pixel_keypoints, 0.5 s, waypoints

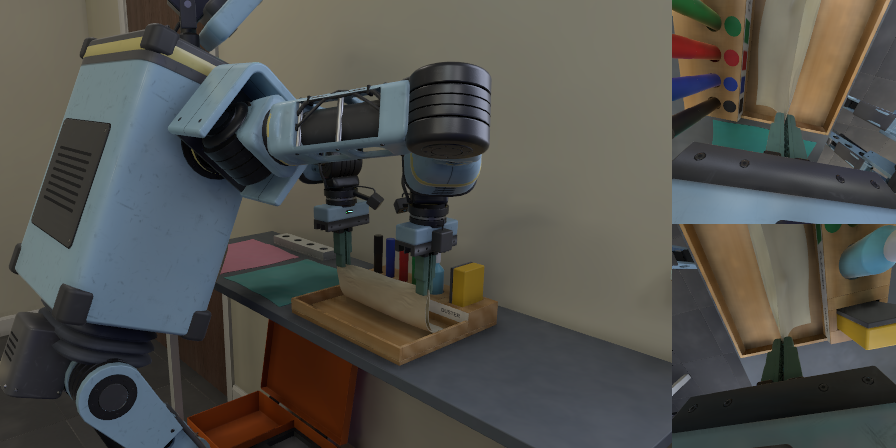R 158 113 1031, -1 97 26, 77 -15 62, 3. L 15 76 1200, 3 98 21, -77 16 -61, 3. Base. Camera 452, 0 -97 -23

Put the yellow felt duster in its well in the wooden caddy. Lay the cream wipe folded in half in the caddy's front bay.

R575530484566630483578623486 L490497487486584486497579489 B500500500
